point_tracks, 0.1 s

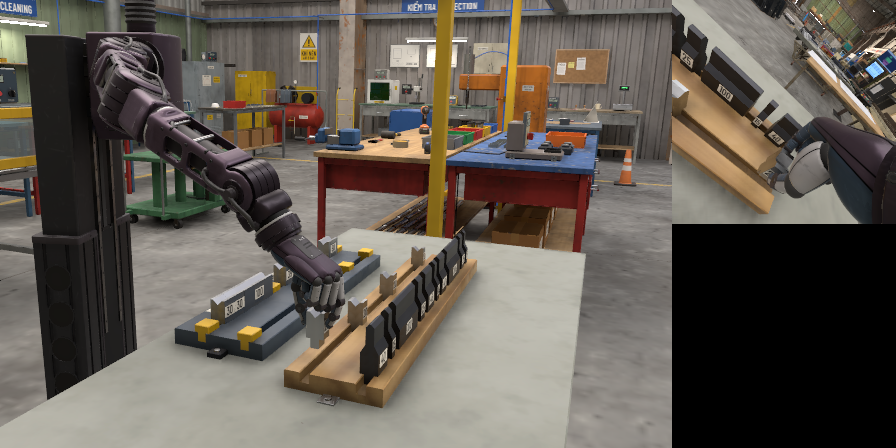R -25 129 860, -2 98 22, 92 10 -37, 12, tips 13 22 104, 13 56 105, 5 38 53, -8 36 47, -19 35 42. Base. Camera 404, 2 -98 -22
0: (318.2, 231.7, 0.834)
1: (306.1, 315.6, 0.866)
2: (327.5, 319.3, 0.855)
3: (0.013, 0.022, 0.104)
4: (0.013, 0.056, 0.105)
5: (0.005, 0.038, 0.053)
6: (-0.008, 0.036, 0.047)
7: (-0.019, 0.035, 0.042)
base: (0.000, 0.000, 0.000)

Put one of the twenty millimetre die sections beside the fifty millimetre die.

0: (317.7, 209.2, 0.856)
1: (309.8, 292.3, 0.886)
2: (322.9, 294.4, 0.879)
3: (0.014, 0.037, 0.100)
4: (0.015, 0.042, 0.101)
6: (-0.008, 0.036, 0.046)
7: (-0.018, 0.035, 0.042)
base: (0.000, 0.000, 0.001)
